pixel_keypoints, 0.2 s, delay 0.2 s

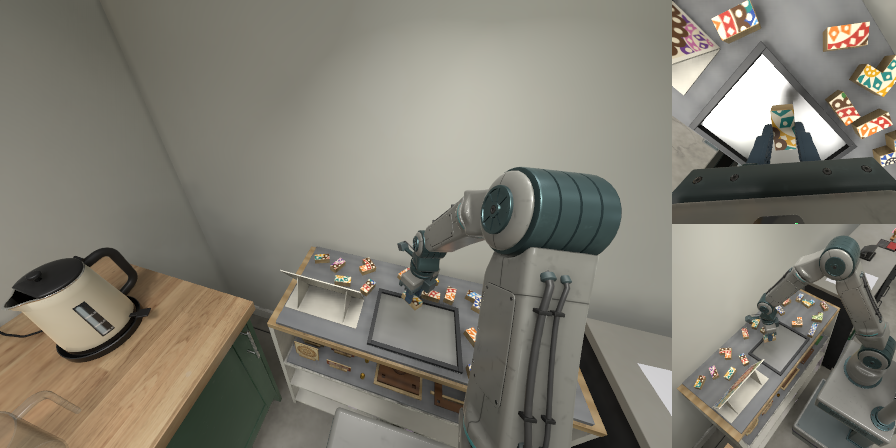R 240 225 762, 0 78 63, 84 -34 42, 28. Base. Camera 1555, 0 -78 -62

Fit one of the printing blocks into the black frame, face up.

R605583468591619487598622456 B500500500
